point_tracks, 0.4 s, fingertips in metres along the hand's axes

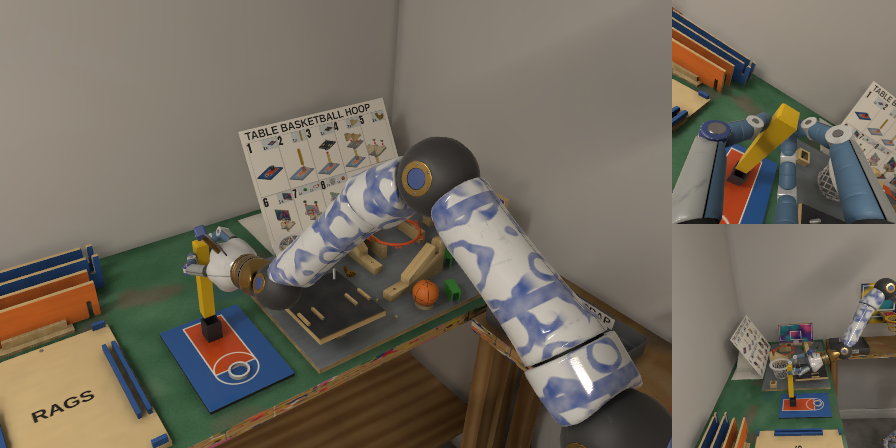R -236 53 1145, -59 -16 79, 79 -33 52, 13, tips 0 -23 146, 8 8 143, -4 9 141. Base. Camera 1657, 1 -85 -53
0: (236.1, 266.2, 1.050)
1: (196.7, 255.3, 1.136)
2: (213.2, 248.8, 1.154)
3 thumb: (0.000, -0.023, 0.146)
4 index: (0.008, 0.008, 0.143)
5 middle: (-0.004, 0.009, 0.141)
base: (0.000, 0.000, 0.000)

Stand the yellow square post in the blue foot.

0: (237.7, 269.0, 1.053)
1: (197.6, 259.3, 1.139)
2: (215.1, 252.2, 1.158)
3 thumb: (0.001, 0.012, 0.123)
4 index: (-0.006, -0.018, 0.125)
5 middle: (-0.007, -0.016, 0.135)
